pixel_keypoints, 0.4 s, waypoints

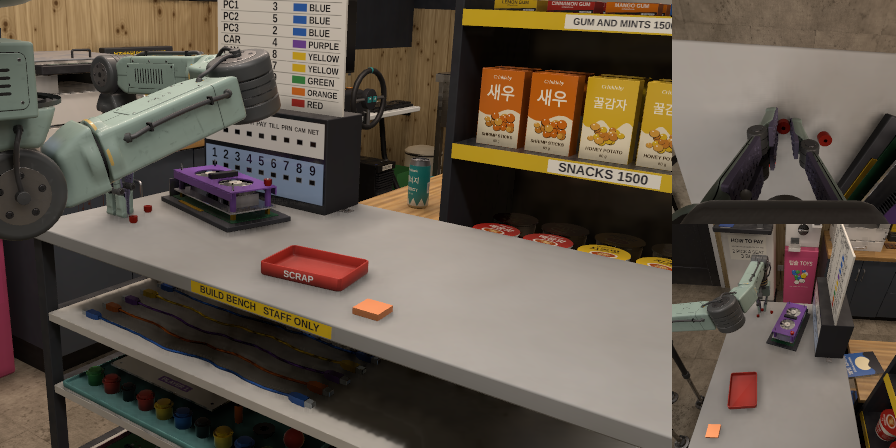R -404 -35 1399, -4 96 29, 54 -22 81, 14. Base. Camera 400, 4 -96 -29

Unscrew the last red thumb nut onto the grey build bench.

R284378500277475496297467504 B500500500
